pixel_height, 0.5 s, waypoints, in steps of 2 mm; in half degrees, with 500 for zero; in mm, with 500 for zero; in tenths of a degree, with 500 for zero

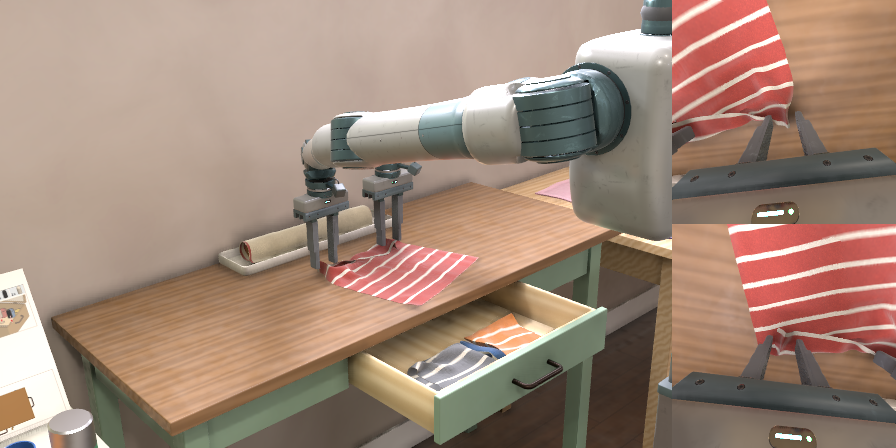R 104 729 1873, 0 100 0, -78 0 -63, 42. L -58 728 1742, 0 100 0, -77 0 -63, 42. Base. Camera 1622, -1 34 94, 100 4 0

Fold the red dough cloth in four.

R391221469500516500504 L325242469500484500504 B500500500
